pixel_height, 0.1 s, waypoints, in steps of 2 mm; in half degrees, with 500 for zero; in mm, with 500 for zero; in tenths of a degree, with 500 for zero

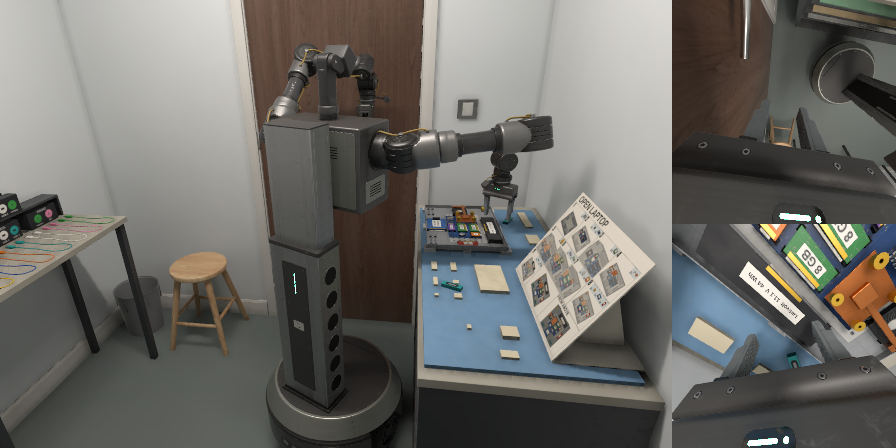R 576 629 1467, 0 100 0, -72 0 69, 75. L 124 384 1886, 0 100 1, -25 1 -97, 38. Base. Camera 1509, -2 40 92, 100 4 0

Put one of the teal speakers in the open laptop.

R499210439500559500500 L366130562501501500500 B500500500
